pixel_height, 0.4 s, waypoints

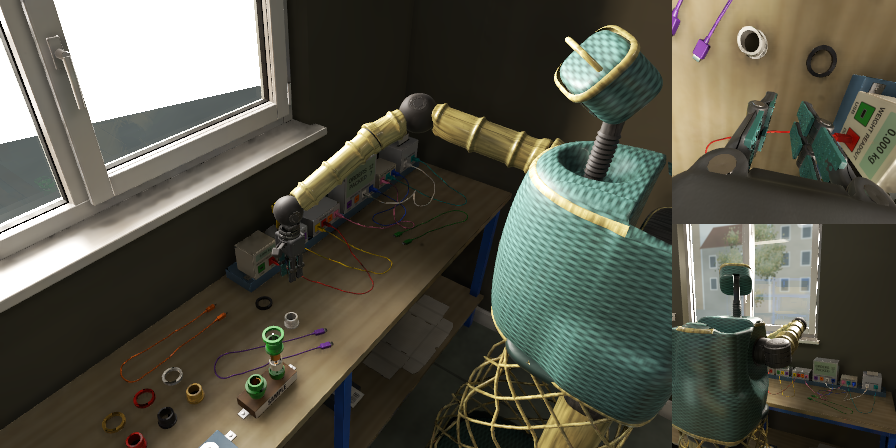R -134 1039 1159, -1 100 -1, -71 0 70, 30. Camera 1162, 0 59 81, 100 -1 0

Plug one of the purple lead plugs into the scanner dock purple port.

R294277121498433500500
